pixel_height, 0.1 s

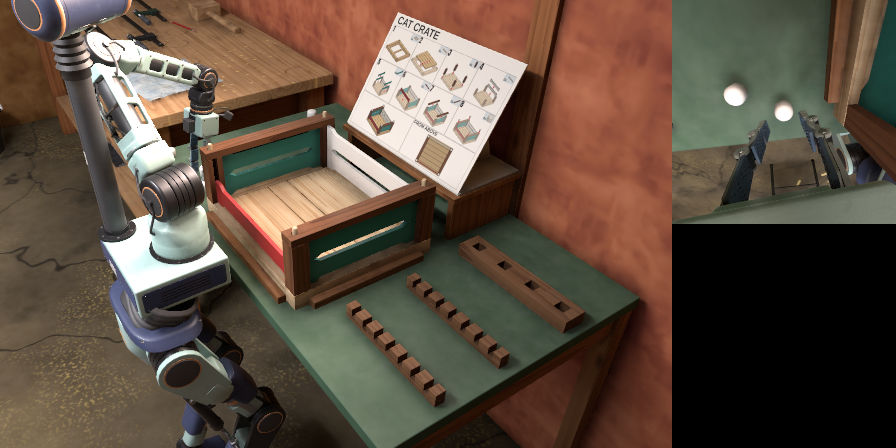R -403 930 1568, -12 98 -13, 68 -1 -73, 54. Base. Camera 1001, 0 58 81, 100 0 0

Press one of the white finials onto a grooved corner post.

R200169069500500500500 B500500500
